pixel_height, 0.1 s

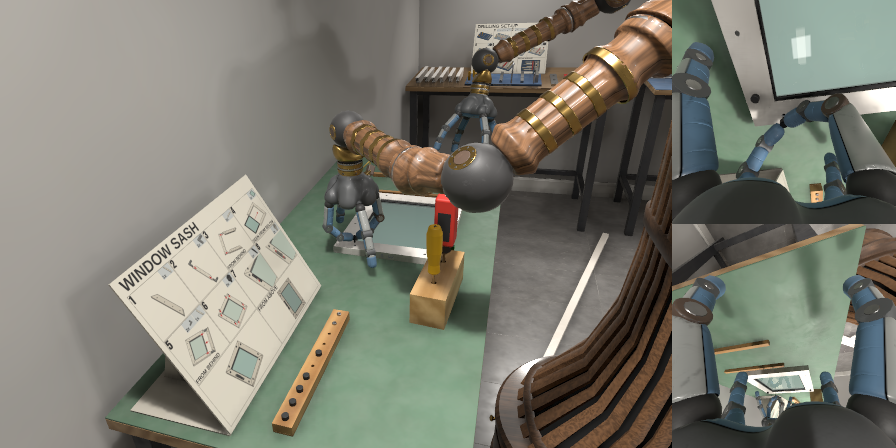R 401 574 1581, -19 94 -29, 21 -25 -95, 195, tips 0 -109 179, 110 0 179, 0 110 179, -110 0 179. L 10 616 1100, 1 100 0, 96 -1 30, 8, tips 0 14 162, 122 0 175, 0 -13 162, -121 0 174. Base. Camera 653, -3 46 89, 100 6 0

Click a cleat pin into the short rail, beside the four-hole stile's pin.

R468149079i500500500m500500500r500500500 L354240032500500500492t500498499i500500500m500503498r500500500 B500500500
